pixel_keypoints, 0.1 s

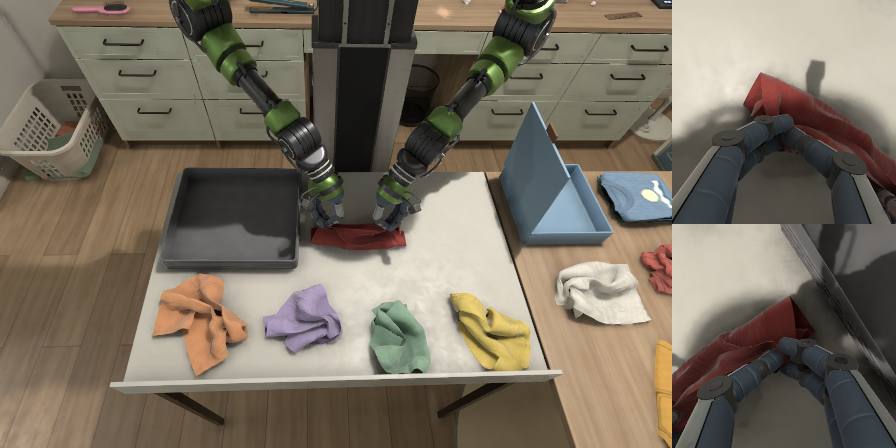R -26 -8 987, -3 68 73, -86 -39 32, 0, tips 0 -9 145, 12 3 147, -12 2 145. L 134 0 983, -2 69 73, -87 34 -35, 0, tips 0 6 144, 12 0 145, -12 -7 145. Base. Camera 868, 3 -55 -83

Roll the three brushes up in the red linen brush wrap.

R490442500t500514493i500489495m500491496 L557446500t500487494i500508496m500510496 B500500500
